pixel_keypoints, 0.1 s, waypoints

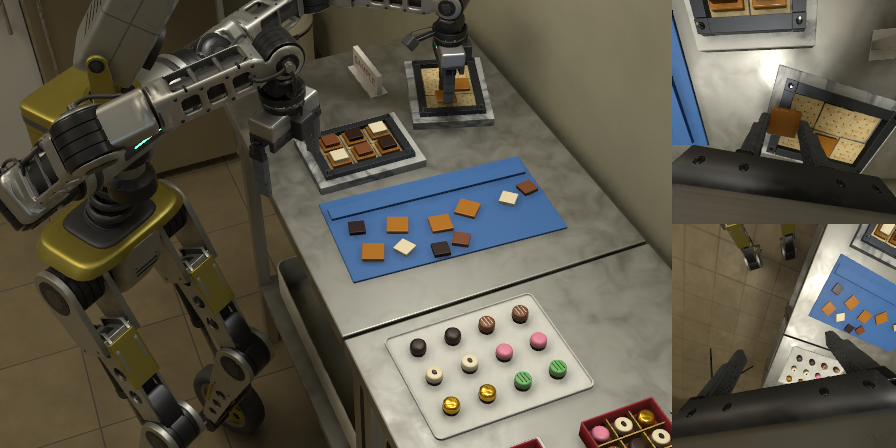R -72 -89 1569, 4 72 69, 59 -58 57, 110. L 227 -274 2092, 2 75 66, -9 -65 75, 40. Base. Camera 1329, -4 -72 -69

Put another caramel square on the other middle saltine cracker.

R447320500 L603201525598266523603286525 B500500500
